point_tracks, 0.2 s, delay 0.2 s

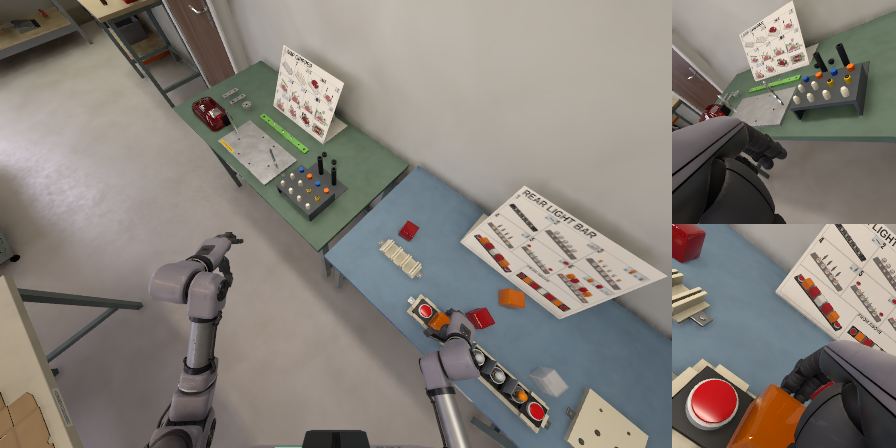R 368 341 765, -1 41 91, 70 -65 29, 53, tips 15 11 124, 23 80 125, 5 80 126, -12 43 56, -28 40 51. L -309 105 677, 0 41 91, 0 91 -41, 96, tips 15 12 123, 26 -105 124, 5 -106 125, -16 -106 122, -40 -102 103. Base. Head 0 66. Camera 892, 0 -41 -91
0: (460.8, 322.7, 0.656)
1: (436.5, 331.2, 0.755)
2: (448.6, 314.6, 0.776)
3: (0.015, 0.011, 0.124)
4: (0.023, 0.080, 0.125)
5: (0.005, 0.080, 0.126)
6: (-0.012, 0.043, 0.056)
7: (-0.028, 0.040, 0.051)
10: (212.9, 245.1, 0.567)
11: (228.9, 277.2, 0.653)
12: (236.1, 239.7, 0.700)
13: (0.015, 0.012, 0.123)
14: (0.026, -0.105, 0.124)
15: (0.005, -0.106, 0.125)
16: (-0.016, -0.106, 0.122)
17: (-0.040, -0.102, 0.103)
base: (0.000, 0.000, 0.000)
head: (0.001, 1.149)

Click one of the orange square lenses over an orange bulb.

0: (462.4, 322.9, 0.648)
1: (436.7, 332.6, 0.745)
2: (450.5, 313.6, 0.769)
3: (0.015, 0.006, 0.124)
4: (0.025, 0.086, 0.125)
5: (0.005, 0.087, 0.125)
6: (-0.012, 0.042, 0.058)
7: (-0.028, 0.039, 0.053)
10: (212.9, 245.2, 0.567)
11: (228.9, 277.3, 0.653)
12: (236.1, 239.8, 0.700)
